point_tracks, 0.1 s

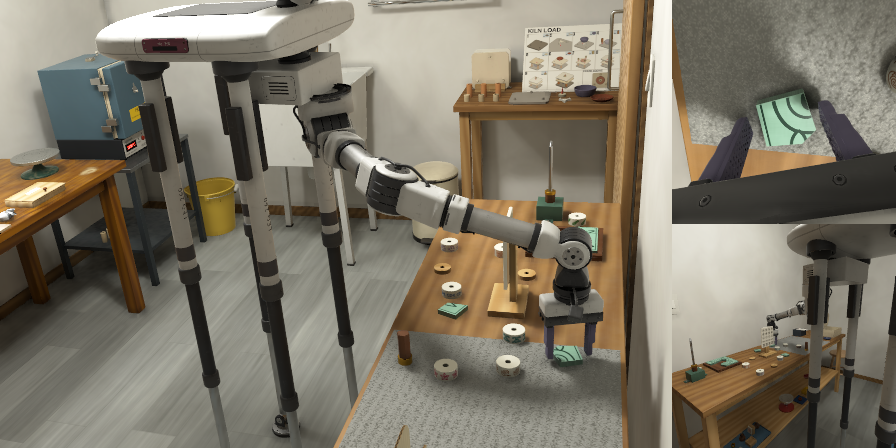R 461 249 1440, 9 91 40, -100 9 1, 66. Base. Camera 877, -10 -91 -40
0: (570.2, 295.9, 1.392)
1: (589.3, 346.7, 1.440)
2: (546.2, 350.7, 1.440)
base: (0.000, 0.000, 0.000)

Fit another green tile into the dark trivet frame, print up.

0: (569.9, 297.9, 1.394)
1: (588.4, 348.7, 1.441)
2: (546.8, 352.6, 1.442)
